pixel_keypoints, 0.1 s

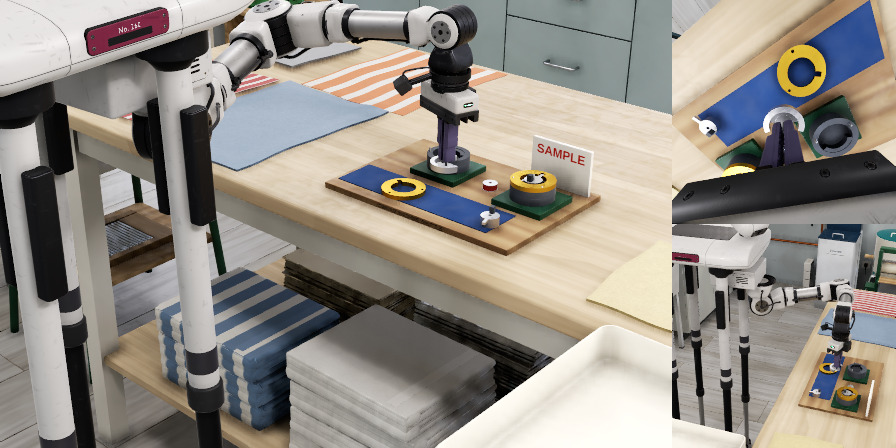R 191 -122 1930, 1 89 45, -48 -39 79, 4. Base. Camera 834, -1 -90 -44

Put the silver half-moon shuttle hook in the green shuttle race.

R616267525617366526608362522 B500500500
